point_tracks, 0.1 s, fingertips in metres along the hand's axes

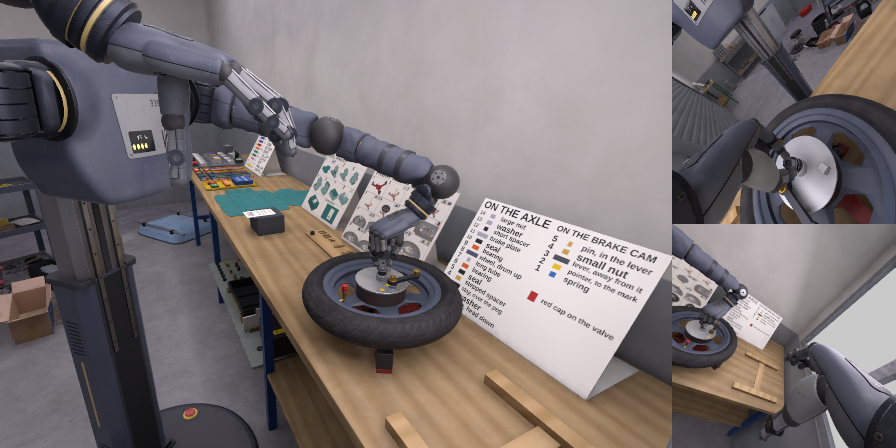R -109 -69 380, 23 89 39, 93 -32 18, 96, tips 15 -11 124, 21 103 125, 4 105 126, -13 105 122, -28 103 103. L 108 87 836, -6 95 32, 99 3 10, 5, tips 17 -33 125, 16 -60 126, 6 -45 63, -10 -43 56, -22 -41 51. Base. Camera 523, 2 -94 -34
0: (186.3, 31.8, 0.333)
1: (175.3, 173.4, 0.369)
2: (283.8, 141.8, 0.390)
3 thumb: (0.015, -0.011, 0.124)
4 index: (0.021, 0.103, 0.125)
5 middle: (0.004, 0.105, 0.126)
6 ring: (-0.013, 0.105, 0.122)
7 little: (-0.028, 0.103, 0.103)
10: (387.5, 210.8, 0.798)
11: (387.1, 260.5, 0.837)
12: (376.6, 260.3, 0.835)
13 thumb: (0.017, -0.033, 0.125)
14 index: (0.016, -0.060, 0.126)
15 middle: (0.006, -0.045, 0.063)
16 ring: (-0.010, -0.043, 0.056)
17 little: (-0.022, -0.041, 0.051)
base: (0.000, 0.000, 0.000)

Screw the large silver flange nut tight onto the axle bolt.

0: (186.7, 31.6, 0.333)
1: (175.7, 173.0, 0.370)
2: (284.0, 141.4, 0.391)
3 thumb: (0.015, -0.011, 0.123)
4 index: (0.021, 0.105, 0.125)
6 ring: (-0.013, 0.106, 0.122)
7 little: (-0.027, 0.103, 0.103)
10: (387.6, 211.0, 0.797)
11: (387.5, 260.6, 0.838)
12: (376.2, 260.2, 0.836)
13 thumb: (0.016, -0.032, 0.125)
14 index: (0.015, -0.062, 0.126)
17 little: (-0.021, -0.041, 0.052)
